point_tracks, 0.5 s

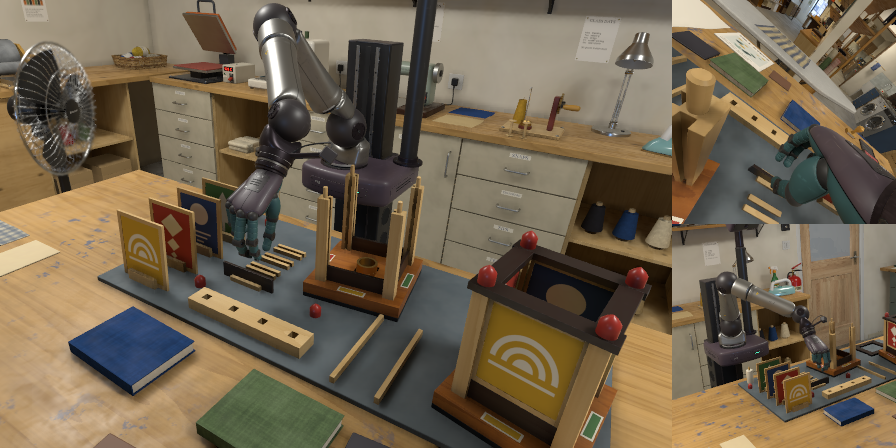R -137 44 809, -5 90 43, -50 36 -79, 21, tips 15 29 124, 24 65 125, 6 65 125, -10 40 66, -21 39 60. Base. Camera 493, 5 -90 -44
0: (256.9, 184.7, 0.757)
1: (265.9, 242.9, 0.825)
2: (251.6, 252.0, 0.793)
3: (0.015, 0.029, 0.124)
4: (0.024, 0.065, 0.125)
5: (0.006, 0.065, 0.125)
6: (-0.010, 0.040, 0.066)
7: (-0.021, 0.039, 0.060)
base: (0.000, 0.000, 0.000)

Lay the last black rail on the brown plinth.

0: (252.0, 213.5, 0.783)
1: (261.2, 267.6, 0.852)
2: (247.0, 277.4, 0.819)
5: (0.007, 0.065, 0.125)
6: (-0.010, 0.040, 0.065)
7: (-0.021, 0.039, 0.059)
